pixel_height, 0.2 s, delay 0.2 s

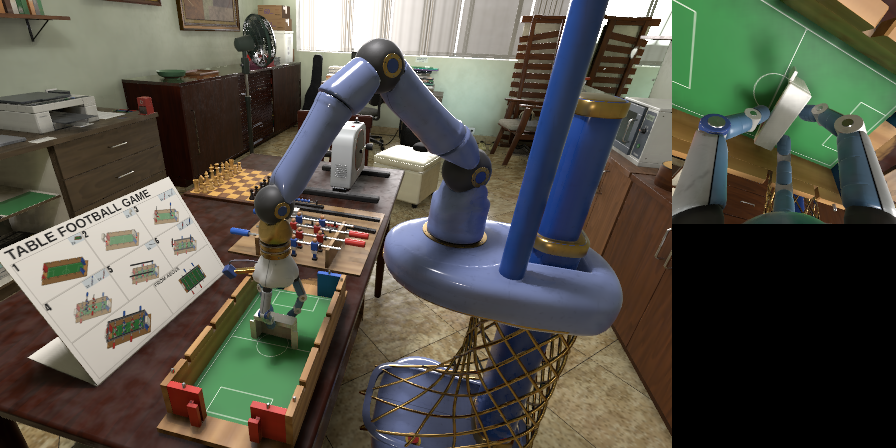R -110 540 630, -2 100 -5, 30 5 95, 39, tips 0 -27 147, 24 14 147, -24 14 147. Base. Camera 620, 1 45 89, 100 -3 0

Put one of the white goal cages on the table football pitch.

R276312083500500500470t500512495i484491493m516491493 B500500500
